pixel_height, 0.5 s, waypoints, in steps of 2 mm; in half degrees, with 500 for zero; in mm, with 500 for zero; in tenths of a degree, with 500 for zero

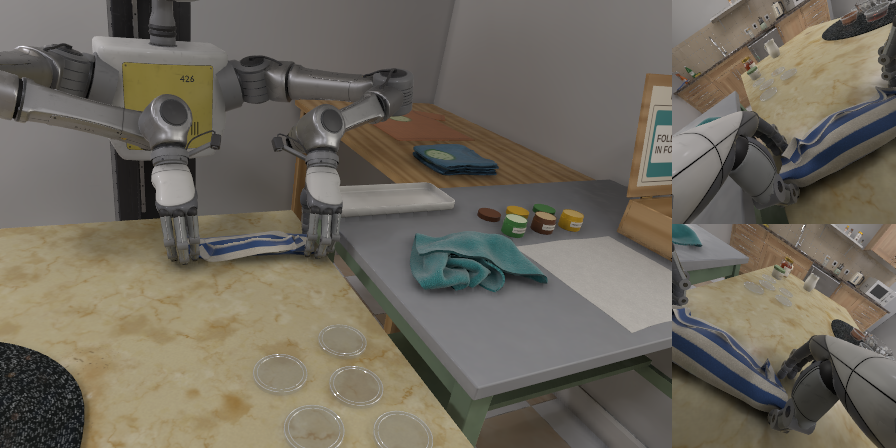R -212 468 807, 8 100 2, 29 0 -96, 50, tips 13 17 134, 24 78 136, 7 89 135, -11 80 132. L 6 469 873, -8 100 -3, -29 1 96, 49, tips 13 -19 134, 25 -81 136, 6 -88 135, -11 -80 132. Base. Camera 1245, 6 44 90, 99 -13 0

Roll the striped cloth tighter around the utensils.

R188246387501500500484t502508500i500489500m500493500r500488500 L308243386500500500484t501492501i500511500m500505501r500512500 B500500500
